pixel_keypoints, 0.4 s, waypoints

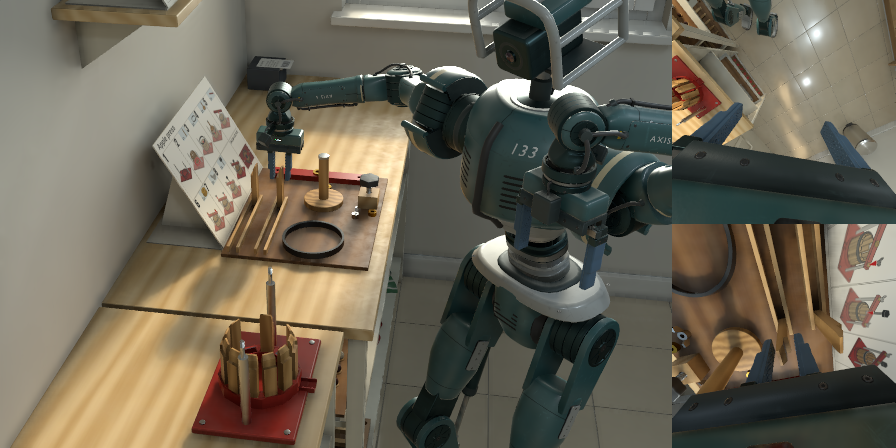R -141 -125 2229, -3 86 51, -99 -11 12, 28. L 302 49 1228, -1 85 52, 59 43 -69, 110. Base. Camera 1158, 1 -85 -52

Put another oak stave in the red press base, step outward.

R444367503448432504440430502 L727438500 B500500500
